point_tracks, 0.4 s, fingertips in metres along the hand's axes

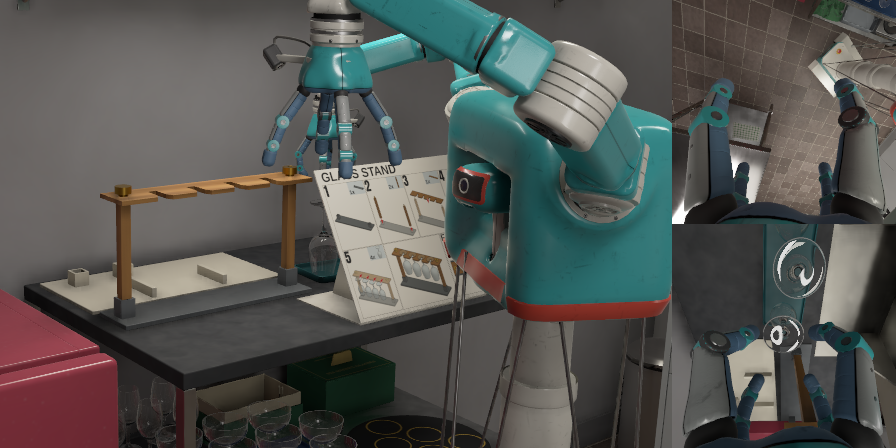R -22 -104 2325, -3 97 22, -9 22 -97, 73, tips 0 -43 123, 43 0 123, 0 43 123, -43 0 123. L -4 -77 1276, -3 97 23, -19 -24 95, 126, tips 0 73 123, 73 0 123, 0 -73 123, -73 0 123. Base. Camera 656, 3 -97 -23
0: (326.1, 115.2, 2.298)
1: (326.7, 169.0, 2.370)
2: (322.4, 176.8, 2.280)
3 thumb: (0.000, -0.043, 0.123)
4 index: (0.043, 0.000, 0.123)
5 middle: (0.000, 0.043, 0.123)
6 ring: (-0.043, 0.000, 0.123)
10: (335.0, 49.3, 1.248)
11: (320.4, 144.7, 1.346)
12: (344.6, 167.5, 1.206)
13 thumb: (0.000, 0.073, 0.123)
14 index: (0.073, 0.000, 0.123)
15 middle: (0.000, -0.073, 0.123)
16 ring: (-0.073, 0.000, 0.123)
base: (0.000, 0.000, 0.000)

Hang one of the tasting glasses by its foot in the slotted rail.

0: (325.9, 125.1, 2.302)
1: (326.5, 178.5, 2.374)
2: (322.2, 186.6, 2.284)
10: (335.0, 49.4, 1.248)
11: (320.4, 144.7, 1.345)
12: (344.6, 167.6, 1.206)
